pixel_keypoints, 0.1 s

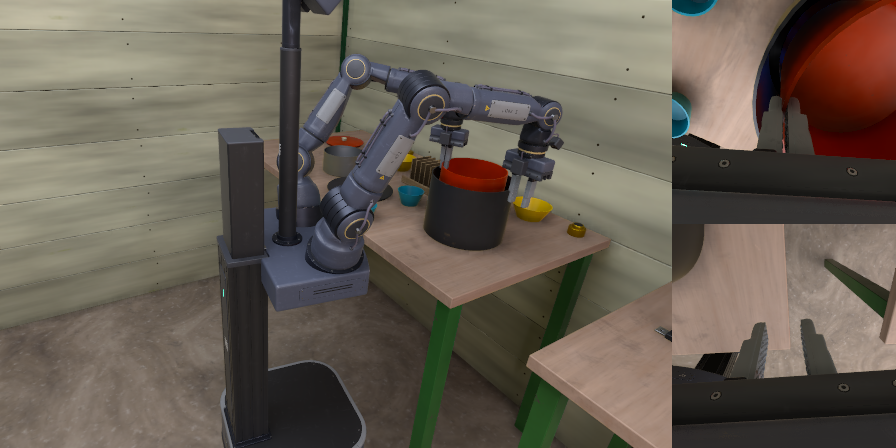R 469 -61 1177, -7 90 44, 55 40 -73, 30. L 354 -194 1498, -5 90 44, 85 27 -45, 2. Base. Camera 681, 6 -90 -44

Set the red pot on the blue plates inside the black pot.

R692396500 L611372511607426512603425509 B500500500
